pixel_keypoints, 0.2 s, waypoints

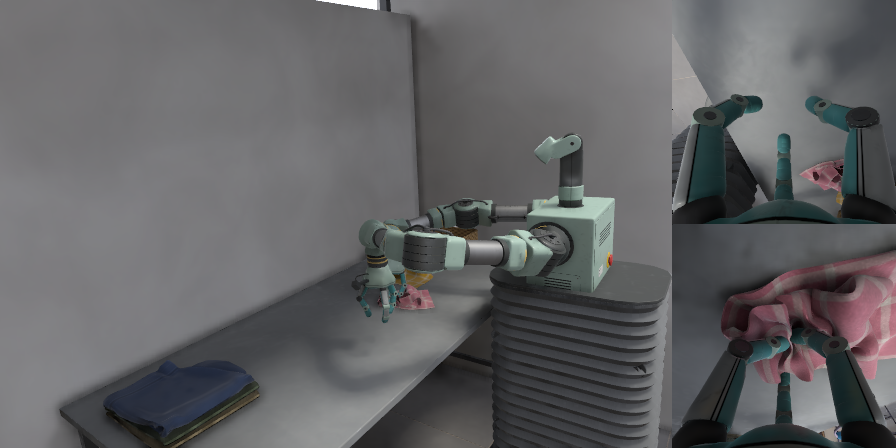R 206 265 1783, 3 99 12, 61 8 -79, 34, tips 0 -1 142, 13 8 147, -50 29 147. L 132 261 1424, 9 97 23, -94 0 33, 56, tips 0 36 147, 31 -18 146, -31 -18 147. Base. Camera 1492, -8 -97 -24

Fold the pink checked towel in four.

R555554497552601494560603501t500504498i485490491m500501500 L541573500i500500500m500500500 B500500500
